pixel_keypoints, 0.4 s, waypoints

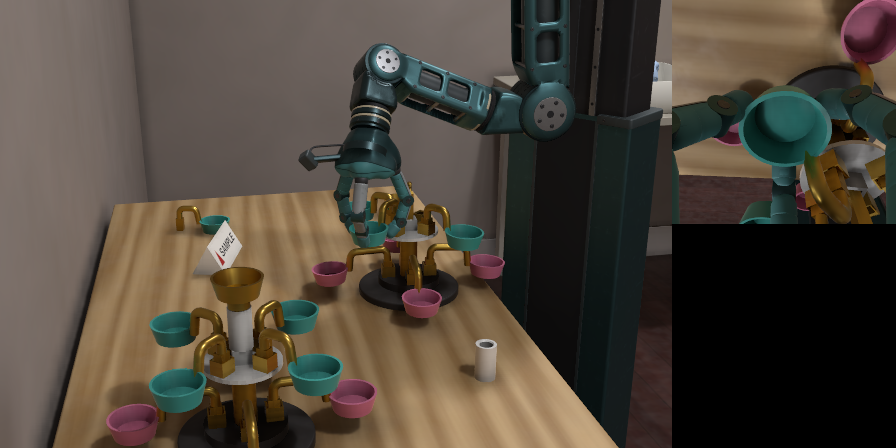R 51 10 1331, 3 94 35, 29 -34 89, 48, tips 0 -32 151, 28 16 152, -28 16 152. Base. Camera 598, -2 -94 -34

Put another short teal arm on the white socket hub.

R531406503527529508536510498t500512496i483490493m517490493 B500500500
